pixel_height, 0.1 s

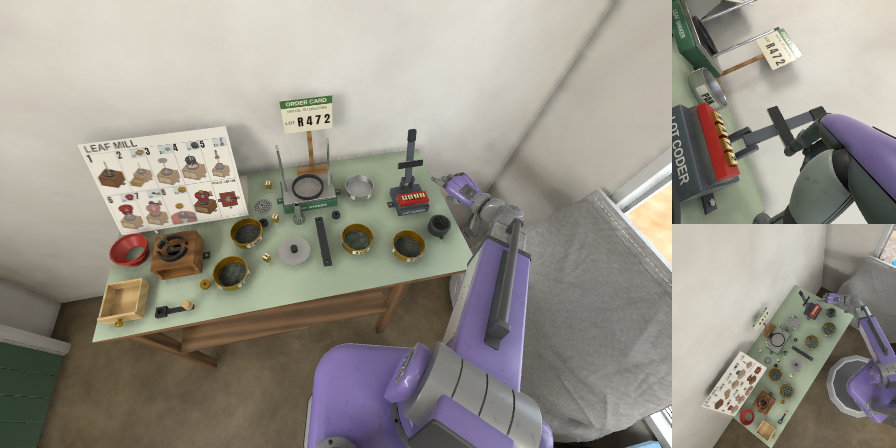R 349 736 628, -14 70 70, -68 -58 45, 43, tips 15 5 122, 15 90 122, 6 37 87, -9 32 78, -18 32 70. Base. Camera 842, 0 83 55, 100 0 0

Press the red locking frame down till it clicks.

done
